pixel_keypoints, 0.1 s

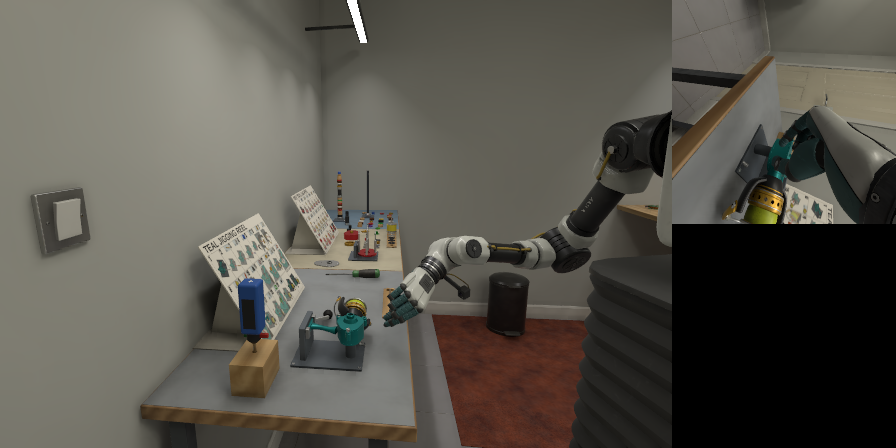R 124 223 905, -76 61 22, -13 19 -97, 7, tips 15 31 124, 16 62 125, 6 44 75, -10 40 66, -22 39 60. Base. Camera 1300, -2 -98 -21

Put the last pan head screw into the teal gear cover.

R592614525548645519549654512t501499500i500501500m500500500r500500500l501500500 B500500500
